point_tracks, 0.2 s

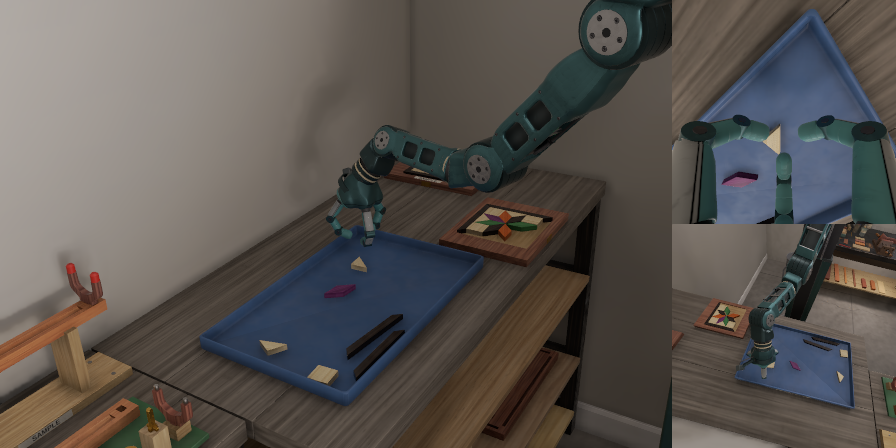R 54 34 1625, 3 88 47, 97 9 -23, 36, tips 0 -27 136, 23 13 136, -23 13 136. Base. Camera 791, -5 -90 -43
0: (358.9, 189.0, 1.569)
1: (347.4, 237.2, 1.632)
2: (372.3, 239.6, 1.619)
3: (0.000, -0.027, 0.136)
4: (0.023, 0.013, 0.136)
5: (-0.023, 0.013, 0.136)
base: (0.000, 0.000, 0.000)

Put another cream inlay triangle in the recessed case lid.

0: (337.2, 198.7, 1.529)
1: (325.2, 248.1, 1.590)
2: (351.3, 250.0, 1.580)
